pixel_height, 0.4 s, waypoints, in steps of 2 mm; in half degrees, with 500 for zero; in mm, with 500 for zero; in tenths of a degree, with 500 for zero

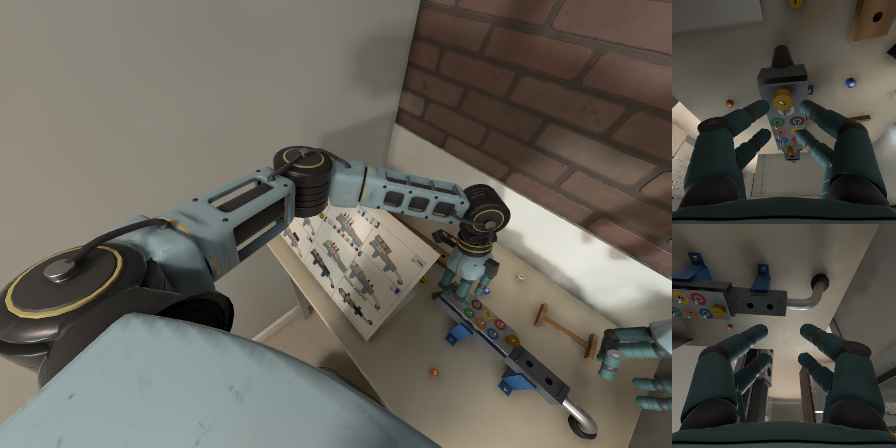R 457 445 33, -25 94 -23, 69 0 -72, 33, tips 19 -24 131, 19 25 131, -19 24 131, -19 -24 131. L 286 515 202, 18 94 -28, 84 0 53, 30, tips 19 23 131, 19 -23 131, -19 -23 131, -19 22 131. Base. Camera 1498, 0 80 60, 100 0 0

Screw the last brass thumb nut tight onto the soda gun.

R626377526500498500500t500500500i500500500m500500500r500500500 L462291487499482500499i500499499m500500499r500500500 B500500500
